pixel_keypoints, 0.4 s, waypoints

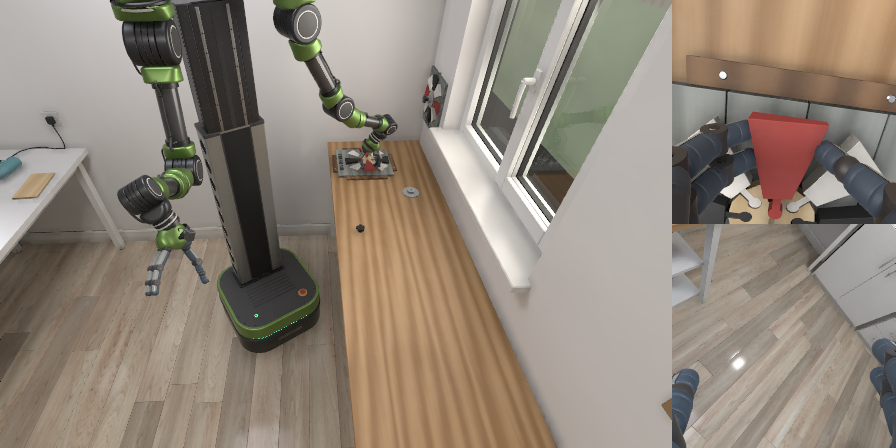R -391 149 920, 14 99 -3, -52 5 -85, 126, tips 0 -75 146, 12 74 147, -12 74 147. L 172 -298 1877, 0 74 67, -99 7 -8, 43, tips 0 32 145, 12 -30 147, -12 -26 146. Base. Camera 1092, 1 -74 -67

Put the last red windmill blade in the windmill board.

R338516498368578500317596500t500500500i500500500m500500500 L534383503527414503537413502t500492498i500506498m500506498 B501499500
